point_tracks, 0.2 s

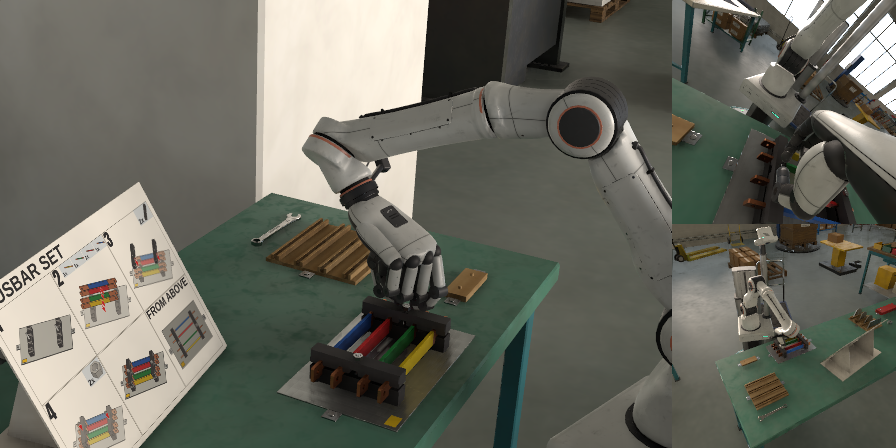R 115 140 1784, 1 93 37, 77 23 -59, 2, tips 24 50 154, 26 82 157, 9 64 90, -14 61 80, -31 59 73. Base. Camera 1772, 4 -91 -41
0: (406.5, 240.4, 1.740)
1: (399.7, 306.3, 1.791)
2: (410.5, 309.9, 1.778)
3: (0.024, 0.050, 0.154)
4: (0.026, 0.082, 0.157)
5: (0.009, 0.064, 0.090)
6: (-0.014, 0.061, 0.080)
7: (-0.031, 0.059, 0.073)
base: (0.000, 0.000, 0.000)

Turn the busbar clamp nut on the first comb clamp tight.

0: (405.9, 241.2, 1.736)
1: (398.3, 307.2, 1.786)
2: (412.2, 308.8, 1.780)
3: (0.024, 0.049, 0.154)
4: (0.026, 0.084, 0.157)
5: (0.009, 0.062, 0.098)
6: (-0.014, 0.059, 0.084)
7: (-0.031, 0.057, 0.077)
